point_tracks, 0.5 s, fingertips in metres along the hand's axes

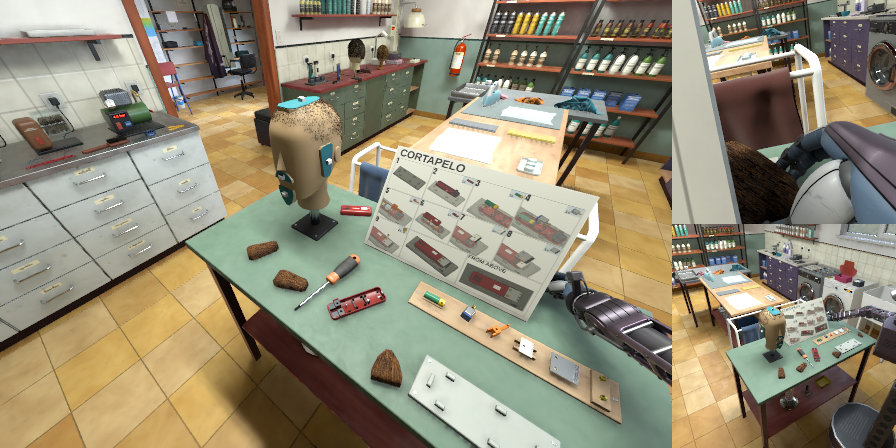R 516 147 648, -37 7 93, 88 -27 38, 40, tips 13 11 104, 20 66 105, 5 62 105, -9 34 54, -18 33 49. Base. Head 21 40. Camera 1411, 0 -77 -64
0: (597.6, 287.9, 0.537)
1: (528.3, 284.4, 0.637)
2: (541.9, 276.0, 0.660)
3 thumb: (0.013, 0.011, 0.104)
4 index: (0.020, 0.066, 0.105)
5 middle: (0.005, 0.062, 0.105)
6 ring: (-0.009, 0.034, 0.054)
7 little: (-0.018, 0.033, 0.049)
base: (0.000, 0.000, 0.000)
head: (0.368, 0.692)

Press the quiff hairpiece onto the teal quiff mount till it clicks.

0: (615.7, 293.9, 0.511)
1: (542.7, 287.9, 0.615)
2: (552.3, 281.7, 0.630)
3 thumb: (0.014, 0.027, 0.102)
4 index: (0.020, 0.057, 0.104)
5 middle: (0.005, 0.053, 0.102)
6 ring: (-0.008, 0.034, 0.051)
7 little: (-0.017, 0.033, 0.046)
